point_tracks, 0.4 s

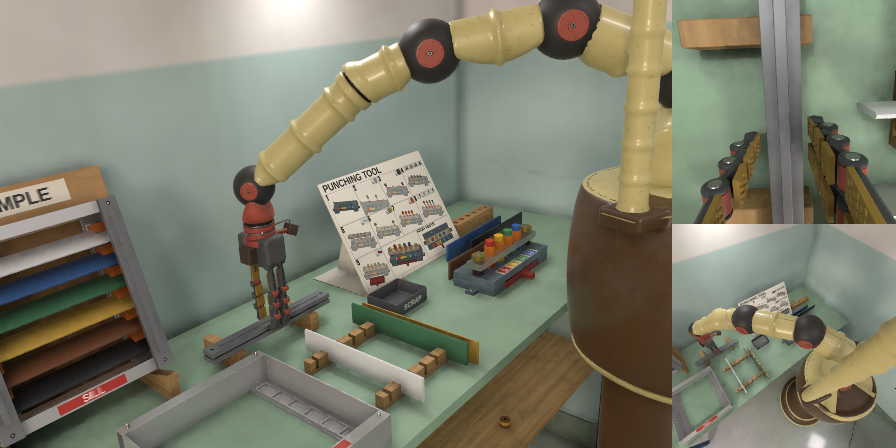R -138 187 1278, 8 94 32, 73 17 -66, 44. Base. Camera 1483, -7 -94 -33
0: (262.5, 259.5, 1.239)
1: (259.2, 308.3, 1.299)
2: (279.4, 316.4, 1.256)
base: (0.000, 0.000, 0.000)

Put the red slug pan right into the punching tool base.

0: (262.4, 259.2, 1.239)
1: (265.2, 310.4, 1.286)
2: (272.9, 313.5, 1.269)
